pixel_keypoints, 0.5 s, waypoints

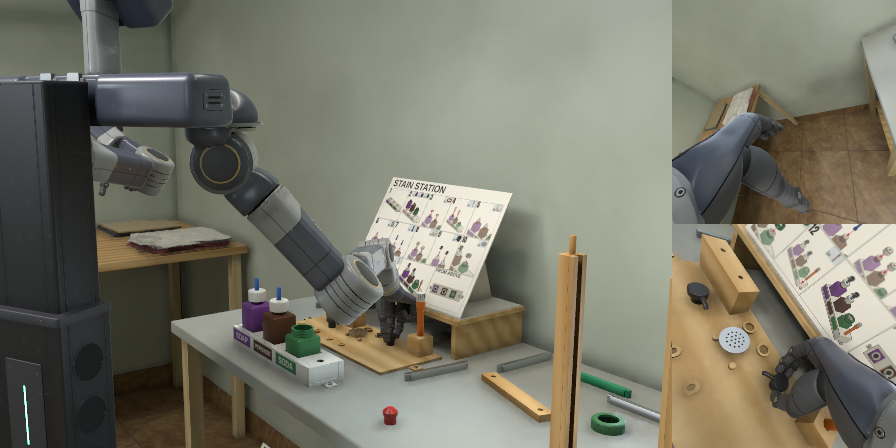R 124 250 1682, 1 99 17, 47 -15 87, 24, tips 15 26 124, 24 66 125, 7 66 125, -10 40 66, -21 39 60. L -576 -93 1956, 0 99 17, -45 15 -88, 96, tips 15 12 123, 21 -106 124, 4 -106 125, -13 -107 122, -28 -104 102. Base. Camera 564, 0 -99 -17

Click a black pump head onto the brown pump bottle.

R550570497548649501553644492t501510498i499494499m499494499r500500498l500500498 L281379500267450500298443500 B500500500
